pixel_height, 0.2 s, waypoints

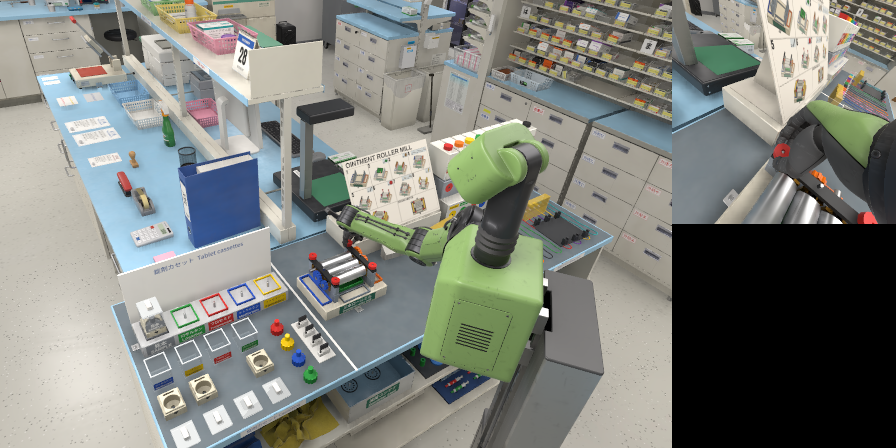R 102 1070 1378, -22 96 15, 63 2 78, 18, tips 16 30 124, 23 62 125, 5 64 124, -11 44 55. Base. Camera 1209, 3 58 81, 100 -5 0

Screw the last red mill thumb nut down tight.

R348241139500501501486t503528488i499488495m500488496r500500500 B500500500
